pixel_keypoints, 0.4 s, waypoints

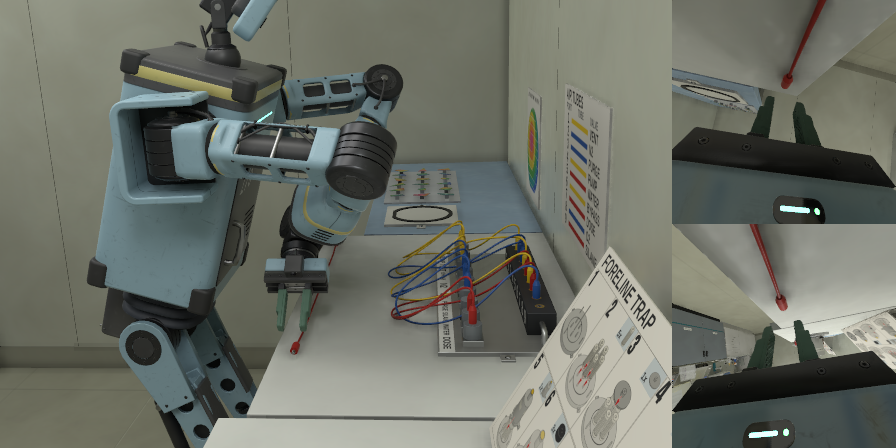R -76 172 1359, -6 81 -58, 99 -1 -12, 28. L -4 10 1948, 11 39 91, -99 2 11, 28. Base. Camera 570, -5 -96 -26

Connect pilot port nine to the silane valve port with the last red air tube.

R462563501442648501469648501 L492477500488507500507506500 B500500500
